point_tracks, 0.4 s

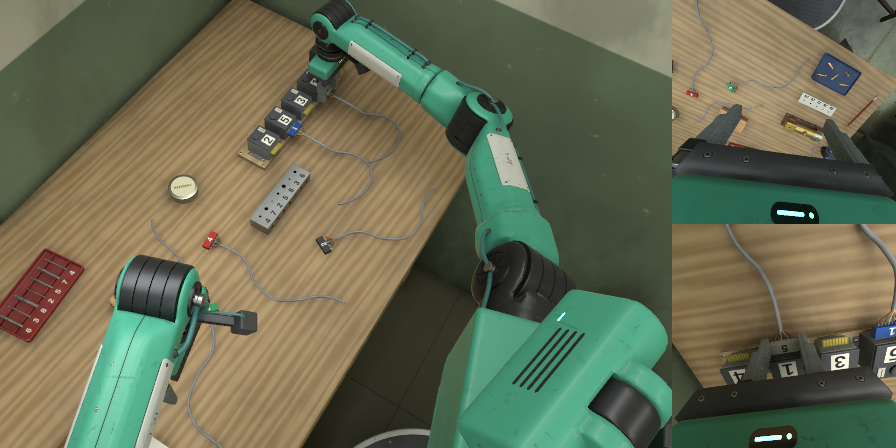R -19 -307 1495, -7 50 86, -52 72 -46, 37. L -205 178 889, -6 50 86, -26 83 -50, 110. Base. Camera 1184, 6 -50 -86
0: (329.8, 51.2, 1.391)
1: (333.1, 81.4, 1.508)
2: (320.0, 97.2, 1.482)
10: (170.8, 320.9, 0.785)
11: (165.9, 399.6, 0.856)
12: (202.1, 311.2, 0.921)
base: (0.000, 0.000, 0.000)

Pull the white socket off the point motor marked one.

0: (335.0, 53.8, 1.387)
1: (337.6, 85.6, 1.501)
2: (326.8, 98.7, 1.480)
10: (171.7, 321.8, 0.784)
11: (166.6, 400.3, 0.855)
12: (202.8, 311.7, 0.920)
base: (0.000, 0.000, -0.001)
